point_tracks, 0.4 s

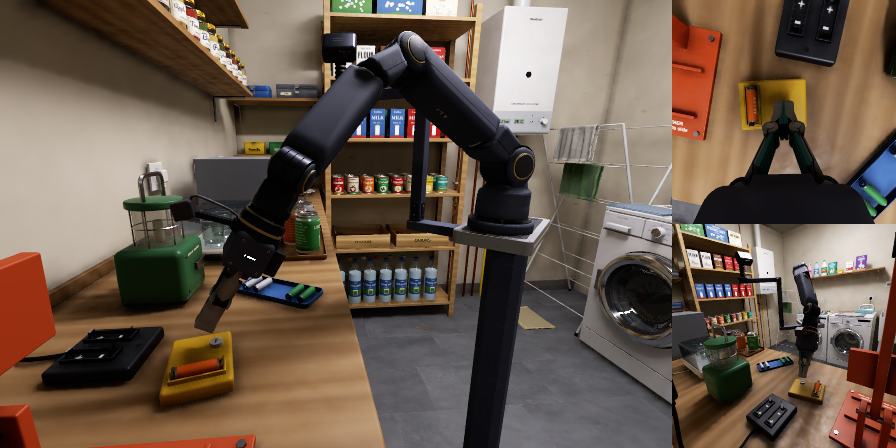R -172 127 421, -50 86 5, -32 -23 92, 0. Camera 288, 0 -97 -24
0: (251.0, 240.7, 0.416)
1: (206.8, 321.3, 0.412)
2: (207.7, 313.8, 0.431)

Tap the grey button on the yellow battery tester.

0: (259.1, 256.4, 0.430)
1: (212.1, 333.3, 0.423)
2: (212.7, 325.4, 0.442)
